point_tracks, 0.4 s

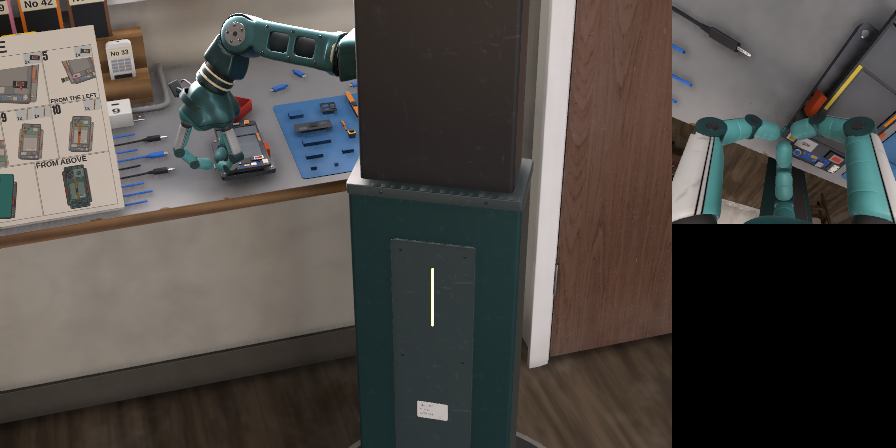R -203 -95 1899, 4 83 55, 97 -16 17, 15, tips 0 -14 135, 15 8 136, -14 8 136. Base. Camera 979, -5 -83 -55
0: (208.0, 103.7, 1.833)
1: (205.2, 168.5, 1.896)
2: (225.7, 165.3, 1.902)
3: (0.000, -0.014, 0.135)
4: (0.015, 0.008, 0.136)
5: (-0.014, 0.008, 0.136)
base: (0.000, 0.000, 0.000)

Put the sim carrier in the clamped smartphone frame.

0: (200.4, 104.6, 1.831)
1: (201.9, 169.6, 1.896)
2: (229.6, 162.5, 1.902)
3: (0.000, -0.021, 0.136)
4: (0.022, 0.013, 0.137)
5: (-0.021, 0.012, 0.137)
